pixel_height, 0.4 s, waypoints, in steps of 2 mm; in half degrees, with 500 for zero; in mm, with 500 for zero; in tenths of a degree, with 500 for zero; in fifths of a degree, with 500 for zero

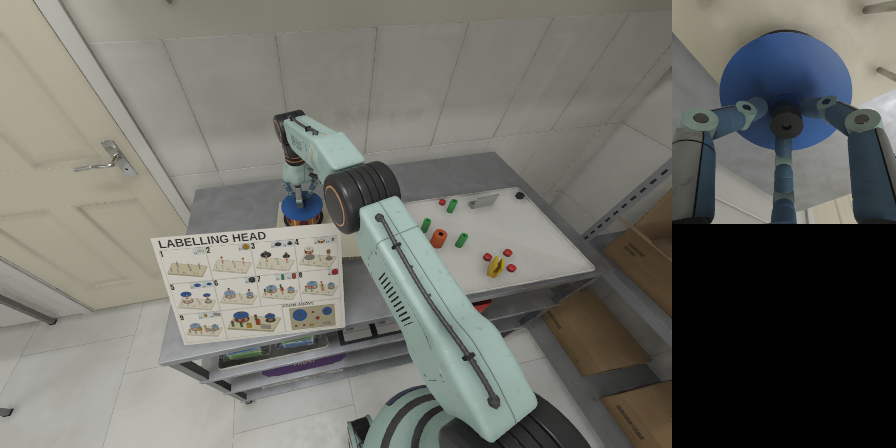R -114 599 623, 0 100 0, -84 0 -55, 35, tips 0 -26 146, 22 13 147, -22 12 147. Base. Head -12 50. Camera 1564, 0 76 65, 100 0 0

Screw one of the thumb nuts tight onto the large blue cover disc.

R300197483500398500494t500504500i495497500m505498500 B500500500
